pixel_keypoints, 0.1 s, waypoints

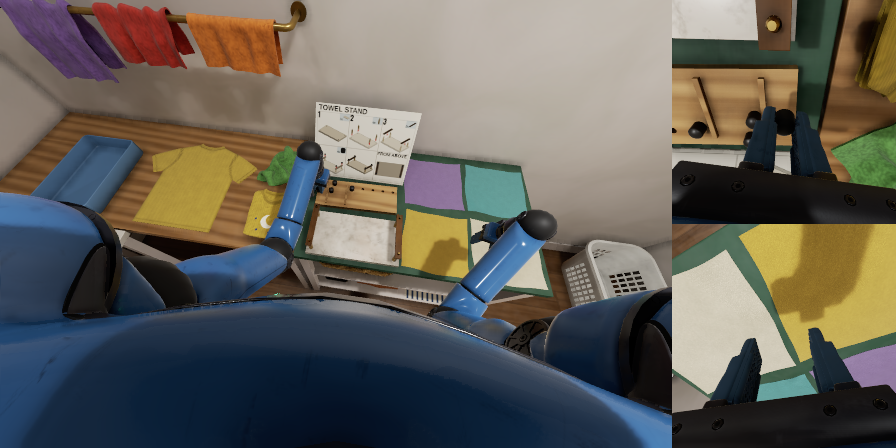R 489 62 744, 8 26 96, -92 -36 17, 50. L -69 -142 886, 4 31 95, -95 -28 13, 19. Base. Head 8 64. Camera 824, 0 -44 -90

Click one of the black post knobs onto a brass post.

R668515500 L477416458478440462483443464 B500500500 E501499
